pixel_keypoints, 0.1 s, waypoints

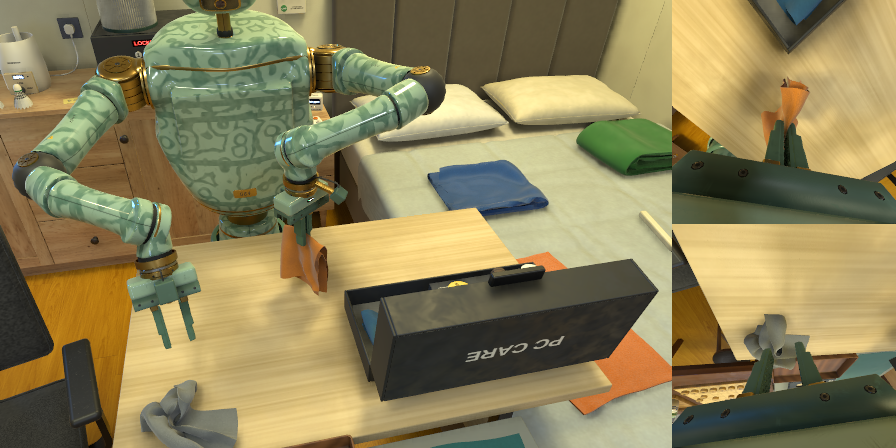R -277 198 903, 20 96 22, 89 -27 36, 31. L -68 29 1075, 0 81 59, -65 44 -61, 4. Base. Camera 811, 0 -81 -59

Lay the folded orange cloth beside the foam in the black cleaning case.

R325571501 L475444501472522498481512504 B500500500
